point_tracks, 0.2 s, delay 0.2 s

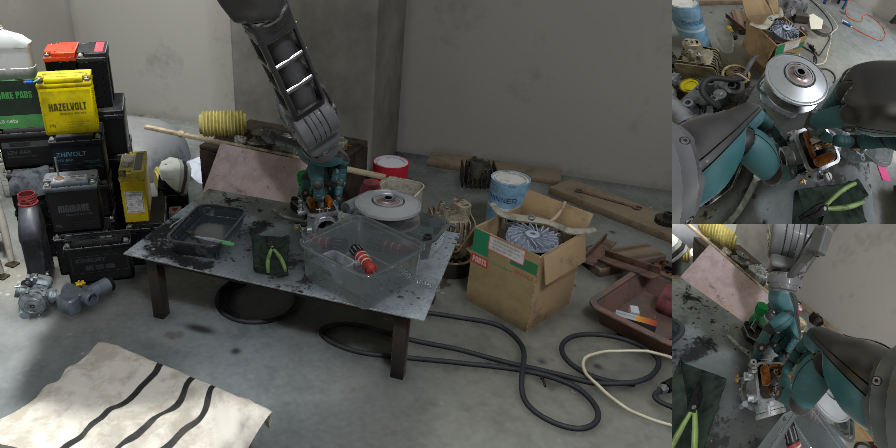R -23 -48 1260, -1 88 47, 32 -44 84, 0, tips 18 37 106, 19 52 108, 7 45 63, -10 43 55. L -39 -35 1322, -26 91 -32, -87 -37 -32, 18, tips 15 -23 124, 15 -68 125, 6 -44 68, -10 -41 61. Base. Camera 639, 2 -89 -46
0: (323.3, 140.6, 1.204)
1: (321.4, 200.5, 1.252)
2: (324.8, 196.3, 1.269)
3: (0.018, 0.037, 0.106)
4: (0.019, 0.052, 0.108)
5: (0.007, 0.045, 0.063)
6: (-0.010, 0.043, 0.055)
10: (331.4, 154.6, 1.361)
11: (307.7, 202.3, 1.316)
12: (324.0, 209.2, 1.328)
13: (0.015, -0.023, 0.124)
14: (0.015, -0.068, 0.125)
15: (0.006, -0.044, 0.068)
16: (-0.010, -0.041, 0.061)
base: (0.000, 0.000, 0.000)

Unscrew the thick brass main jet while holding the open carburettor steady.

0: (321.5, 141.6, 1.204)
1: (319.7, 201.8, 1.251)
2: (322.5, 197.5, 1.268)
3: (0.020, 0.050, 0.099)
4: (0.022, 0.040, 0.101)
10: (330.5, 154.8, 1.362)
11: (310.0, 203.9, 1.320)
12: (319.9, 208.0, 1.327)
13: (0.014, -0.028, 0.123)
14: (0.016, -0.065, 0.124)
15: (0.006, -0.044, 0.069)
